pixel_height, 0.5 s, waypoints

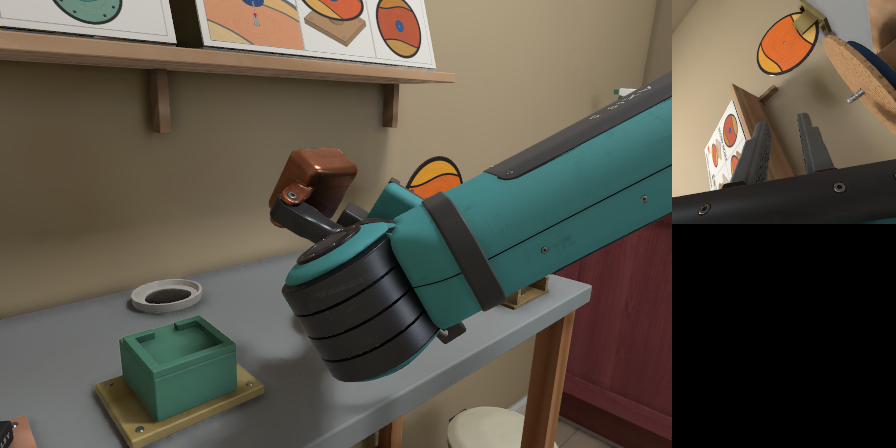R 62 124 510, 19 -1 98, -47 88 10, 28. Camera 265, 1 25 97, 100 -2 0

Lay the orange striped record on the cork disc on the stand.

R383173180510541555500
